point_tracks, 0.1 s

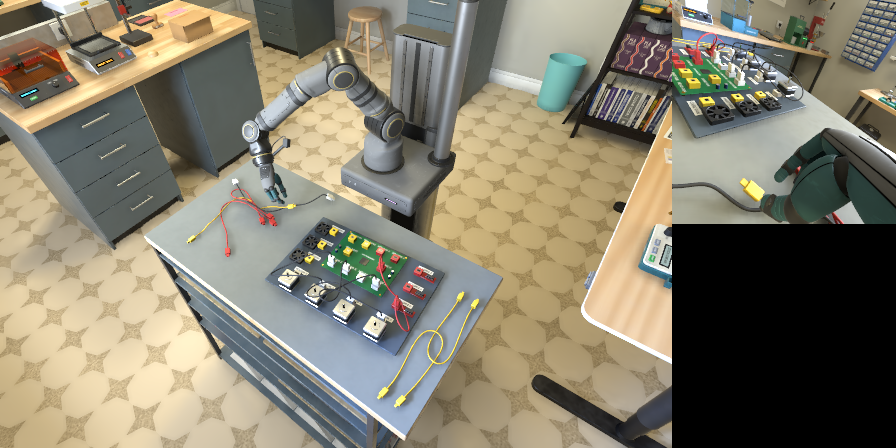R -163 -79 1250, 45 65 61, -18 74 -65, 8, tips 13 24 104, 13 53 105, 5 37 62. Base. Camera 1758, -5 -68 -73
0: (260.1, 168.9, 1.177)
1: (283.4, 194.2, 1.260)
2: (280.9, 200.6, 1.241)
3: (0.013, 0.024, 0.104)
4: (0.013, 0.053, 0.105)
5: (0.005, 0.037, 0.062)
base: (0.000, 0.000, 0.000)

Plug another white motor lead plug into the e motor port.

0: (264.2, 173.3, 1.186)
1: (287.3, 197.7, 1.269)
2: (285.0, 204.7, 1.248)
3: (0.013, 0.022, 0.105)
4: (0.013, 0.057, 0.105)
